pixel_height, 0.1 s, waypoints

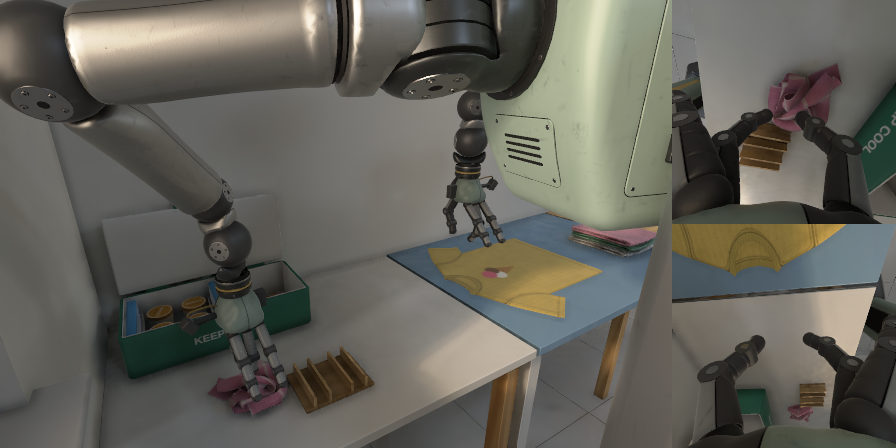R 314 360 911, -1 100 2, 46 2 -89, 44, tips 0 -32 145, 23 103 129, 0 30 147, -23 102 129. L -184 463 564, 0 100 -1, -61 1 80, 26, tips 0 23 145, 23 -101 131, 0 -21 147, -23 -103 129. Base. Camera 573, -1 34 94, 100 3 0

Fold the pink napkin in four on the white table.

R461231213501500500501t500500500i500500499m500500500r500500500 L242364102500524500501t500500500i500498499m500499500r500499500 B500500500
